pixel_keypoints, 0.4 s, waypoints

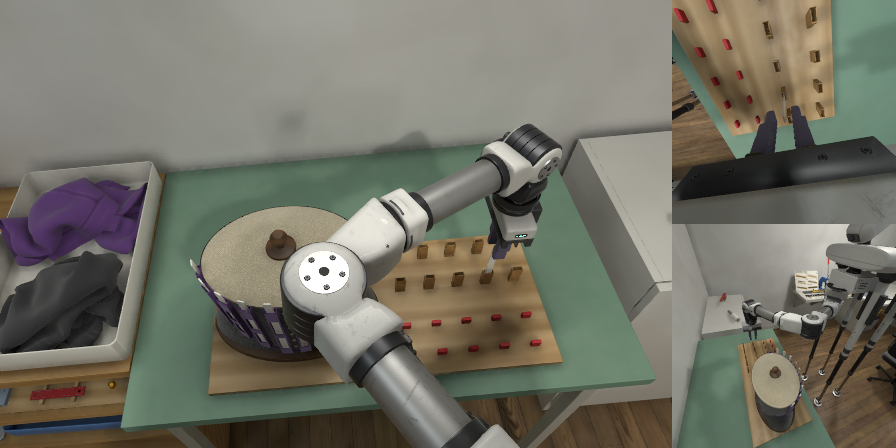R 281 38 873, 5 60 79, -7 -79 61, 22. Base. Camera 868, -6 -60 -79

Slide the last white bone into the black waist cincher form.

R674468505660540512657526497
